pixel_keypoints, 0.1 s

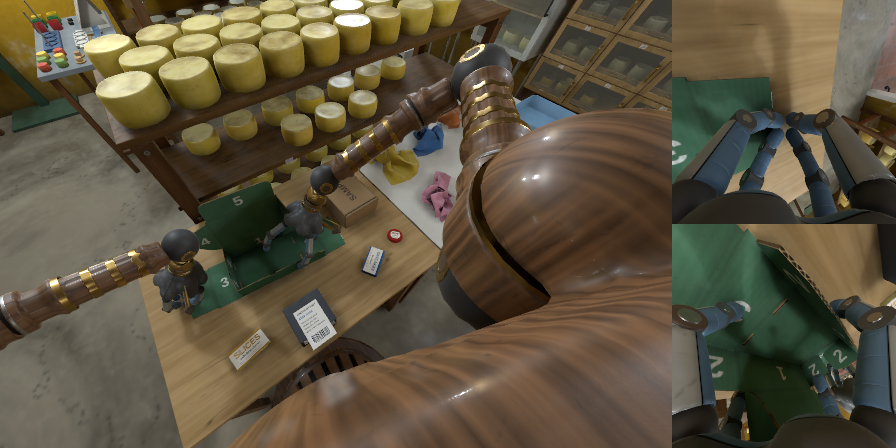R -156 67 855, -44 67 60, -76 8 -65, 151, tips 0 -85 178, 90 0 179, 0 85 179, -90 0 178. L -493 240 791, -39 66 64, -22 61 -77, 13, tips 0 17 179, 15 1 178, -1 -15 178, -17 0 178. Base. Camera 815, 0 -55 -84

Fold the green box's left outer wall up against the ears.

R468495510474527510429535496t500499501i496500501m500500500r505500501 L344582497342619499352602507t500500500i503498501m502496501r500500500 B500500500
